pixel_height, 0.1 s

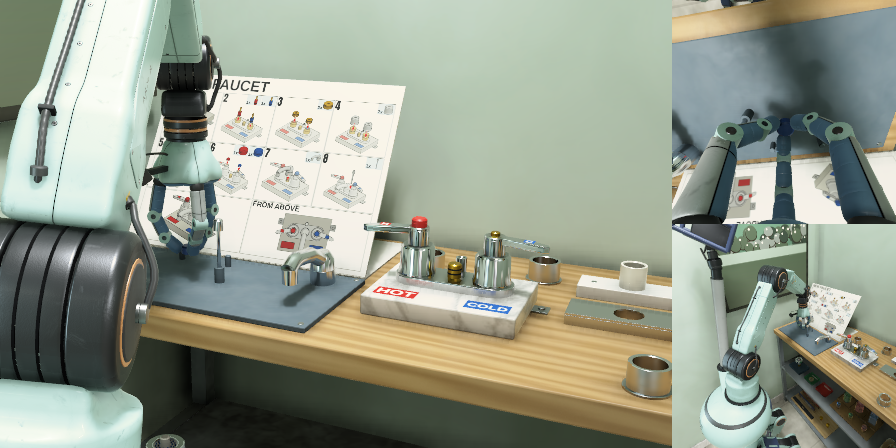R -202 339 1124, 0 100 0, -48 0 88, 16, tips 0 -14 146, 15 8 146, -14 8 146. Base. Camera 387, 0 26 96, 100 -1 0

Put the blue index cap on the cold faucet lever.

R188212092500500500485t500507497i491495496m509495496 B500500500
